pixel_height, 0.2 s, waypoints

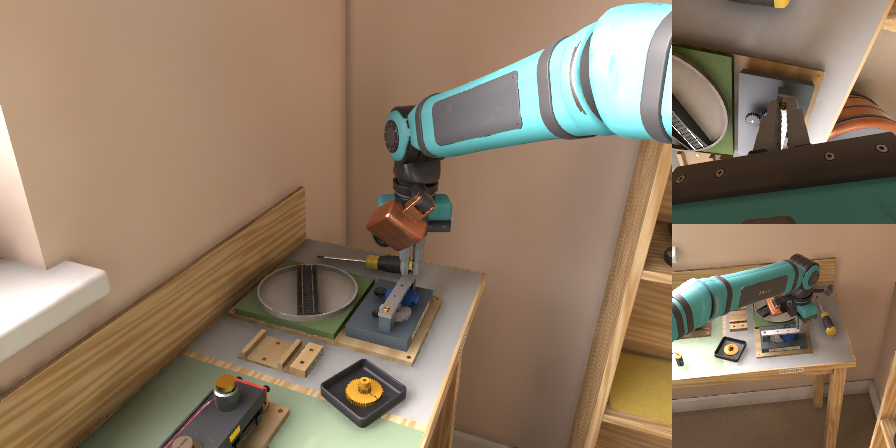R 119 420 747, 0 100 0, 100 0 0, 8. Camera 494, 0 42 91, 100 1 0

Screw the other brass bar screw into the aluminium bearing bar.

R409265075500607500492
